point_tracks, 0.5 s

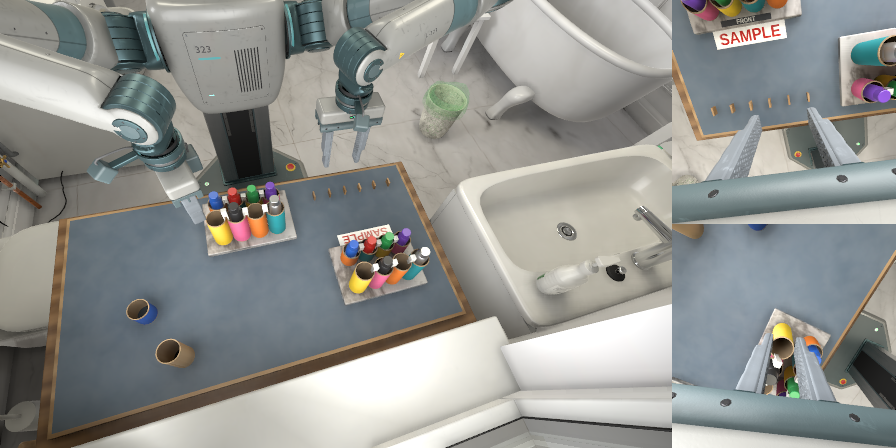R -287 -29 651, -11 47 88, -55 -76 34, 30. L 12 -156 763, -11 47 88, -96 19 -22, 64. Base. Camera 778, 11 -47 -88
0: (174.0, 172.9, 0.546)
1: (198.3, 218.0, 0.643)
2: (188.5, 199.7, 0.660)
10: (347.3, 119.1, 0.657)
11: (323.1, 159.8, 0.753)
12: (356.7, 154.6, 0.772)
base: (0.000, 0.000, 0.000)

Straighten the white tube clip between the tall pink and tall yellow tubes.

0: (202.2, 170.4, 0.575)
1: (218.2, 215.1, 0.670)
2: (215.4, 195.4, 0.691)
10: (347.5, 119.2, 0.658)
11: (323.3, 159.9, 0.754)
12: (356.8, 154.7, 0.772)
